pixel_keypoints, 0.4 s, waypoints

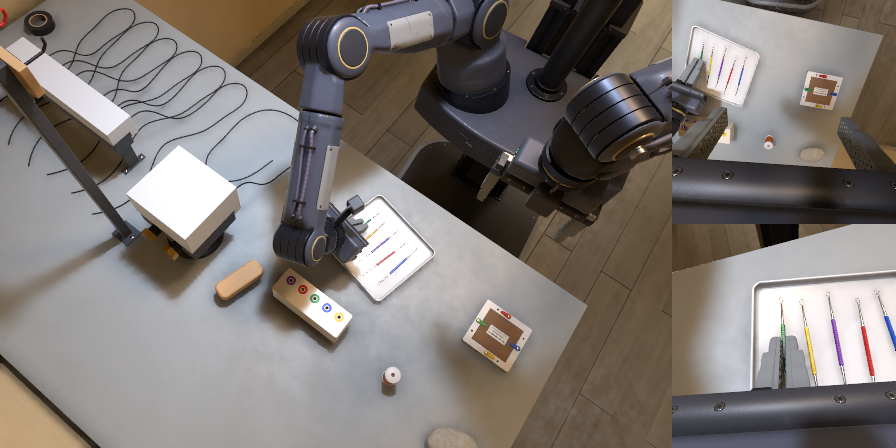R 49 4 1030, 49 -12 87, 65 71 -27, 3. L 265 -17 719, -7 41 91, 85 50 -16, 110. Camera 955, 7 -41 -91

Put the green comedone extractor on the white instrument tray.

R494513499517493500529510498 L725417500
